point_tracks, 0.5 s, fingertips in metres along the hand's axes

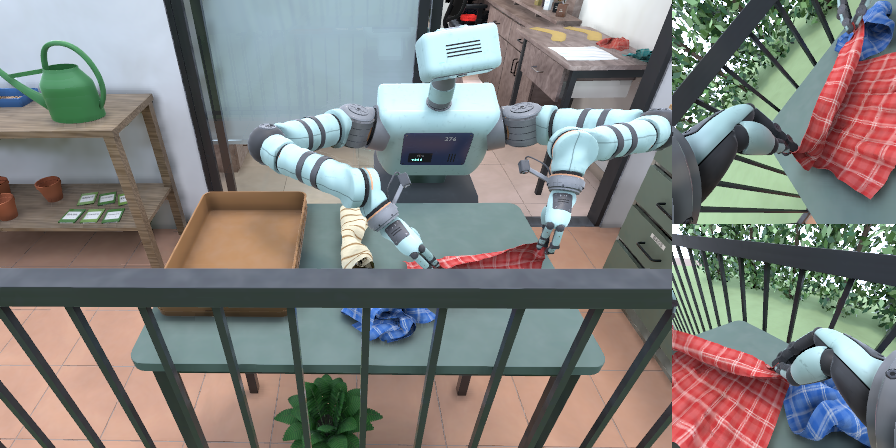R 184 75 830, 63 58 52, 21 52 -83, 0, tips 14 43 101, 19 48 106, 5 44 105. L 416 46 859, -5 83 55, 27 -52 81, 0, tips 9 -41 104, 17 -35 103, 2 -42 107. Base. Camera 1468, -2 -81 -59
0: (395.5, 225.9, 0.768)
1: (427.6, 258.5, 0.839)
2: (431.6, 264.6, 0.822)
3 thumb: (0.014, 0.043, 0.101)
4 index: (0.019, 0.048, 0.106)
5 middle: (0.005, 0.044, 0.105)
10: (562.3, 194.0, 0.793)
11: (541.0, 243.2, 0.867)
12: (542.2, 248.7, 0.851)
13 thumb: (0.009, -0.041, 0.104)
14 index: (0.017, -0.035, 0.103)
15 middle: (0.002, -0.042, 0.107)
base: (0.000, 0.000, 0.000)

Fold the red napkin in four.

0: (386.8, 220.4, 0.811)
1: (419.2, 253.8, 0.877)
2: (422.8, 259.1, 0.859)
3 thumb: (0.016, 0.063, 0.089)
4 index: (0.016, 0.026, 0.095)
5 middle: (0.004, 0.036, 0.100)
10: (547.2, 190.2, 0.837)
11: (528.5, 239.4, 0.905)
12: (529.5, 244.1, 0.888)
13 thumb: (0.017, -0.071, 0.087)
14 index: (0.015, -0.018, 0.093)
15 middle: (0.005, -0.027, 0.098)
